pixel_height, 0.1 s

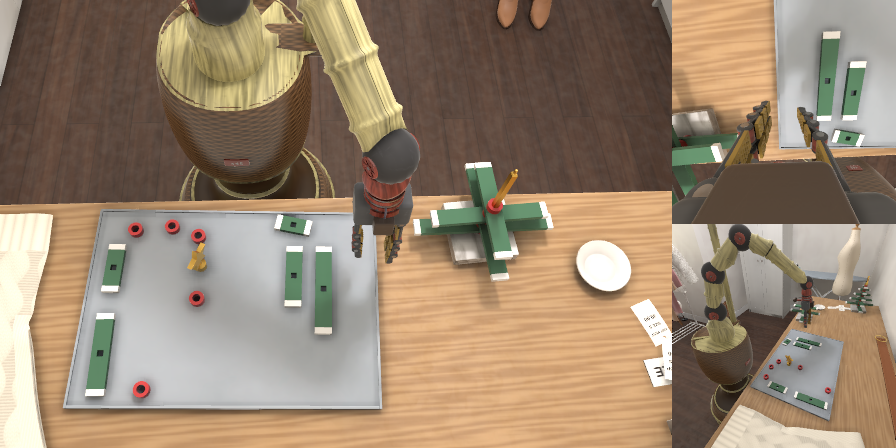R 107 980 418, 0 100 -10, -100 0 -3, 43. Base. Camera 1080, 3 90 43, 100 -4 0

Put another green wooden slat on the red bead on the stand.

R349264084508502500500 B500500500
